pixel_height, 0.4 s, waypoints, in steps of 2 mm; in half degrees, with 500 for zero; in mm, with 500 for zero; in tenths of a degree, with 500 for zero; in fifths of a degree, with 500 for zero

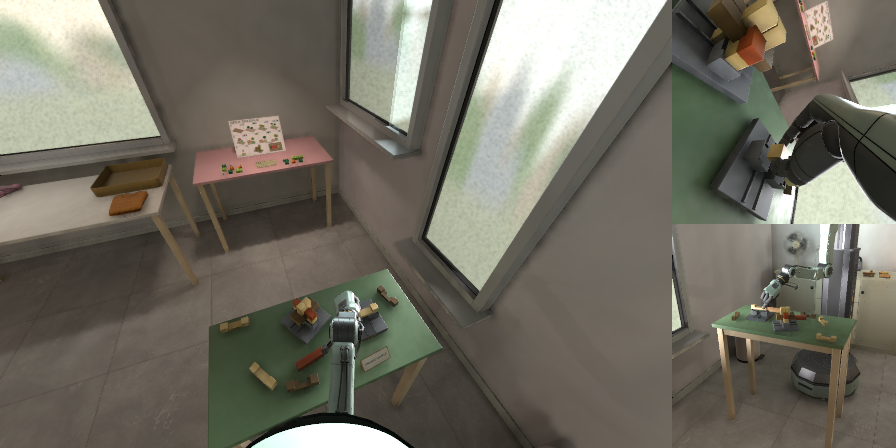R 69 839 481, 47 85 25, -38 -5 92, 6, tips 20 36 148, 21 74 150, 7 48 77, -14 46 71. Base. Head -4 40. Camera 1683, 0 64 77, 100 0 0

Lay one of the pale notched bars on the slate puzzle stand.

R353314420501500498494t502519495i503481494m500500501r500500500 B500500500 E500501
